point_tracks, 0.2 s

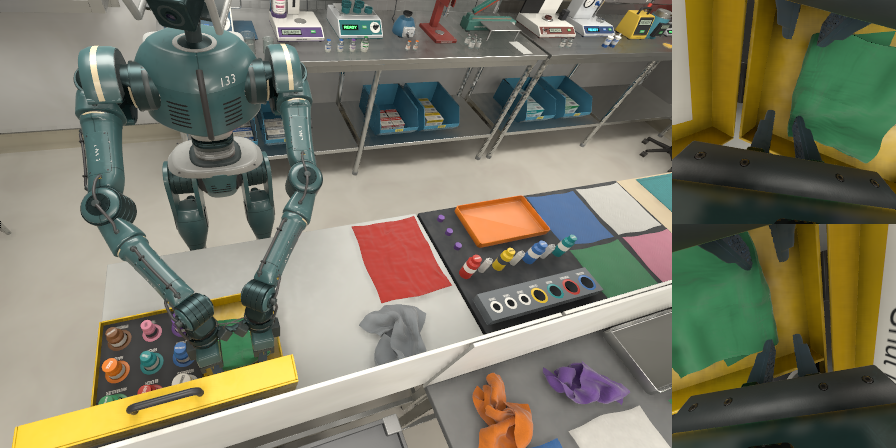R -286 352 851, 5 81 59, 36 53 -77, 26. L -188 334 880, -8 84 54, -33 -53 78, 26. Base. Camera 961, 13 -62 -77
0: (204.8, 336.6, 0.781)
1: (217.1, 359.1, 0.869)
2: (218.9, 375.1, 0.833)
10: (259.0, 322.3, 0.816)
11: (259.1, 347.5, 0.898)
12: (262.1, 362.6, 0.862)
base: (0.000, 0.000, 0.000)

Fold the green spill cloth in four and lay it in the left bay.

0: (203.3, 335.4, 0.766)
1: (215.9, 359.0, 0.853)
2: (217.6, 375.2, 0.817)
10: (258.6, 320.1, 0.801)
11: (258.9, 346.9, 0.882)
12: (262.1, 361.9, 0.845)
